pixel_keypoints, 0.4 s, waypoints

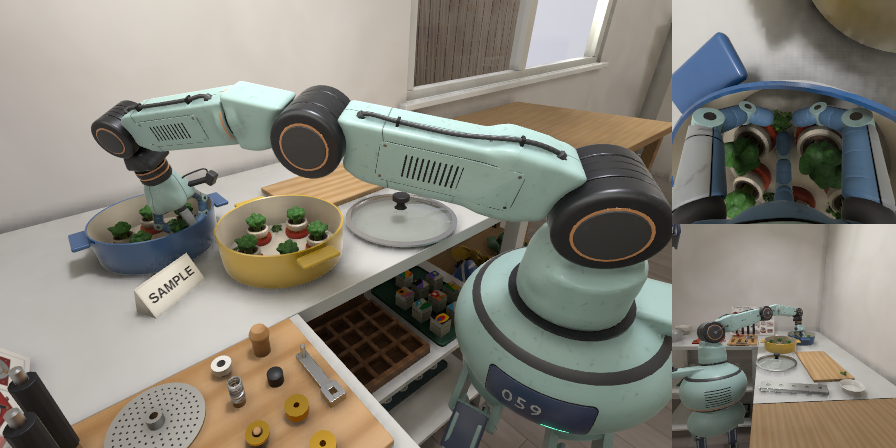R -303 15 788, 22 70 68, -32 71 -63, 24, tips 0 -21 132, 16 9 132, -17 9 133. Base. Camera 395, -4 -87 -48

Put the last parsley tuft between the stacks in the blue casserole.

R331447501367498504353523498t500497500i503502500m497502500 B500500500
